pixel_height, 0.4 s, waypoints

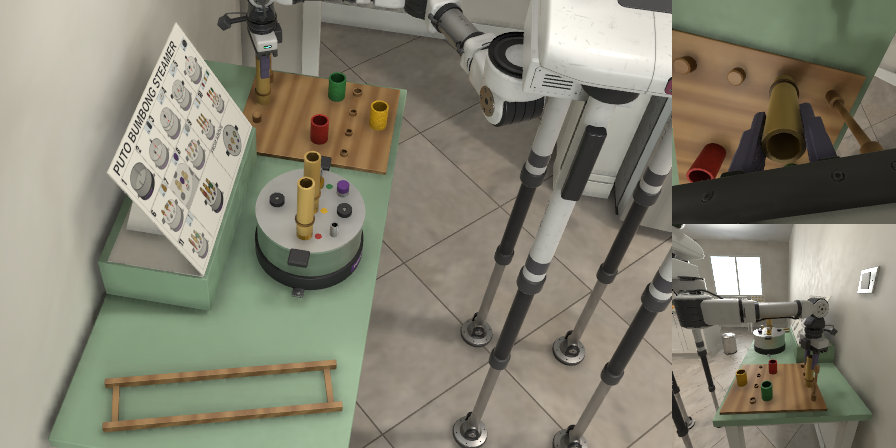R -107 1362 1589, 0 100 0, -29 0 96, 32. Base. Camera 1481, 4 77 63, 100 -5 0

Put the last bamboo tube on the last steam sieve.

R263056163500500500490 B500500500
